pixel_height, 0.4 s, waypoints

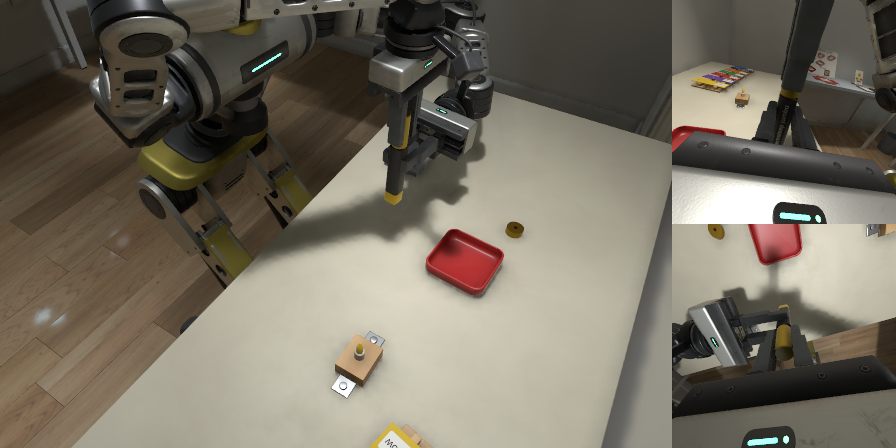R 88 399 550, 0 100 -1, -62 -1 -79, 20. L 88 448 554, -65 0 -76, -76 0 65, 21. Base. Camera 570, 0 73 69, 100 1 0

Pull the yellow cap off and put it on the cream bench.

R402126179501500499480 L397157122500500500480 B500500500
